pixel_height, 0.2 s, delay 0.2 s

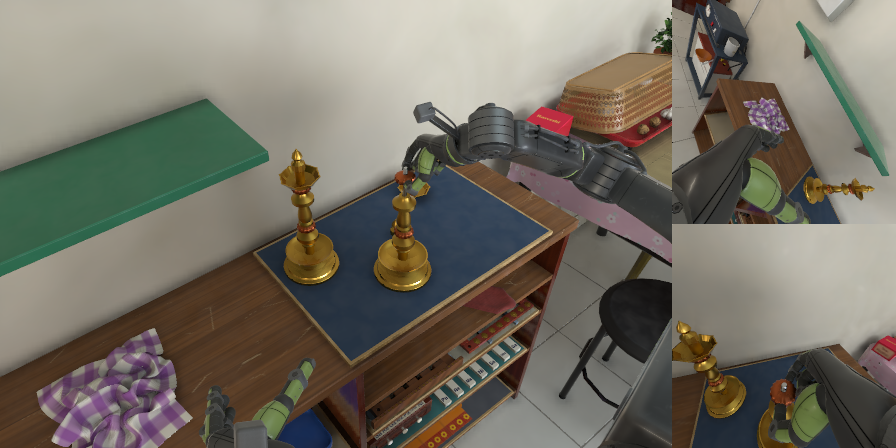R 91 590 775, -53 85 -3, -1 3 100, 19, tips 17 23 107, 17 69 107, 6 45 63, -10 42 56, -22 42 51. L -116 510 313, 6 24 97, 91 -41 4, 96, tips 15 12 123, 21 -106 124, 4 -106 125, -13 -107 122, -28 -104 102. Base. Camera 841, -4 66 75, 100 6 0

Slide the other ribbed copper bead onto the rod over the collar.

R403194219500500500502t500498500i500502500m500500500r500500500l501500500 L259383332500500500500 B500500500
